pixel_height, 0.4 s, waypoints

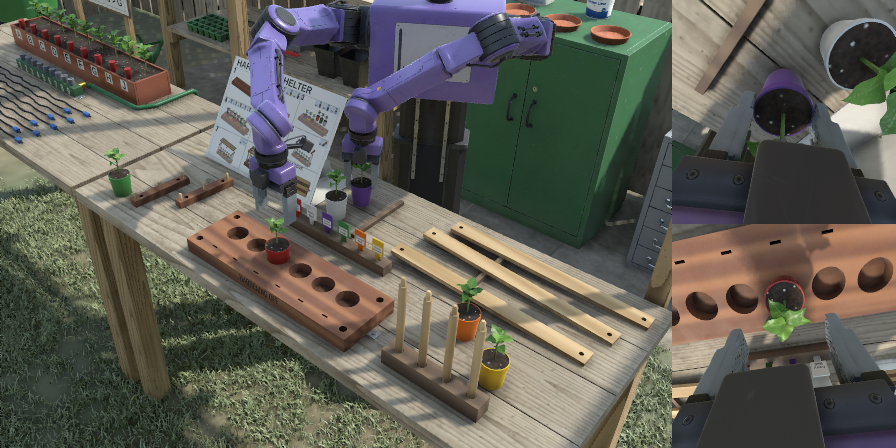R -136 839 1222, 0 100 0, -75 0 67, 78. L 60 933 1486, -1 100 0, -98 -1 21, 56. Base. Camera 1008, 0 58 81, 100 1 0

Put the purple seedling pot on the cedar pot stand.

R274209169500500500500 L362133211500500500498 B500500500
